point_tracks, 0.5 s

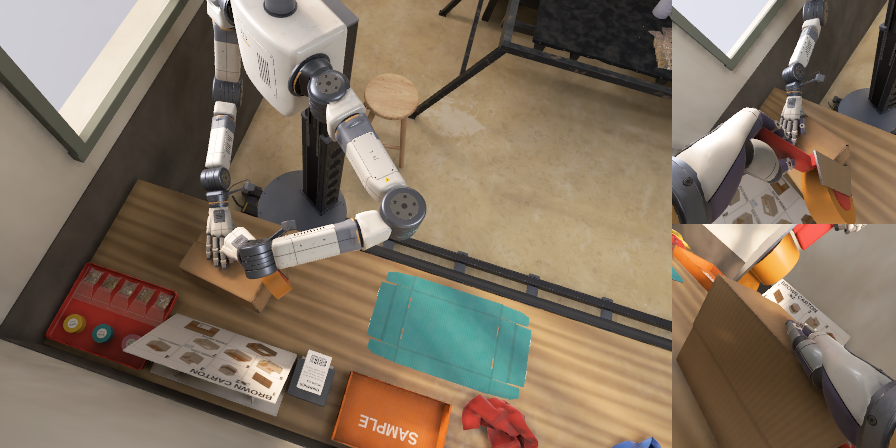R -338 75 1360, 2 76 64, 15 63 -76, 28, tips 51 105 74, 27 144 97, 4 153 102, -18 145 97, -40 123 85. L -220 71 1102, 3 39 92, 71 64 -29, 17, tips 12 -28 124, 21 -58 125, 4 -62 127, -12 -50 119, -27 -56 109. Base. Camera 2241, 6 -38 -92
0: (222.5, 217.5, 1.282)
1: (229.9, 241.5, 1.378)
2: (229.2, 251.7, 1.341)
3: (0.051, 0.105, 0.074)
4: (0.027, 0.144, 0.097)
5: (0.004, 0.153, 0.102)
6: (-0.018, 0.145, 0.097)
7: (-0.040, 0.123, 0.085)
10: (239.3, 233.3, 0.992)
11: (254.8, 254.9, 1.097)
12: (245.6, 245.6, 1.107)
13: (0.012, -0.028, 0.124)
14: (0.021, -0.058, 0.125)
15: (0.004, -0.062, 0.127)
16: (-0.012, -0.050, 0.119)
17: (-0.027, -0.056, 0.109)
base: (0.000, 0.000, 0.000)

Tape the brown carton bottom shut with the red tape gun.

0: (222.8, 218.7, 1.290)
1: (229.9, 242.0, 1.387)
2: (229.5, 251.9, 1.352)
3: (0.049, 0.105, 0.075)
4: (0.027, 0.142, 0.099)
5: (0.005, 0.151, 0.104)
6: (-0.018, 0.144, 0.098)
10: (225.3, 227.5, 0.969)
11: (242.5, 248.9, 1.075)
12: (237.1, 243.4, 1.082)
13: (0.019, -0.069, 0.105)
14: (0.020, -0.038, 0.115)
15: (0.004, -0.048, 0.120)
16: (-0.011, -0.048, 0.119)
